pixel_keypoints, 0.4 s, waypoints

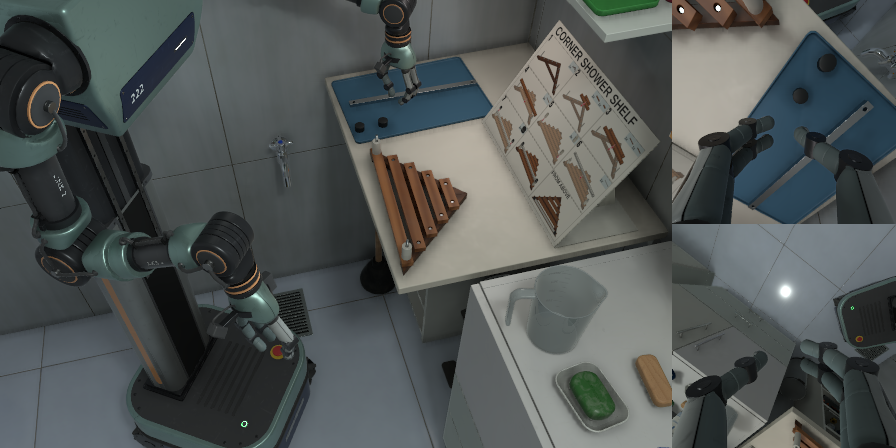R -99 198 1071, 26 73 64, -74 -28 61, 36, tips 0 -27 145, 12 26 147, -12 26 147. L 151 -317 1597, 7 67 74, -75 -45 48, 21, tips 0 20 146, 12 -18 147, -12 -19 147. Base. Camera 1098, -5 -65 -75

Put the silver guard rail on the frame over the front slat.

R414607500452690499427668501t500500500i500500500m500500500 L574223538568278539576293533t500499500i500500500m500500500 B500500500
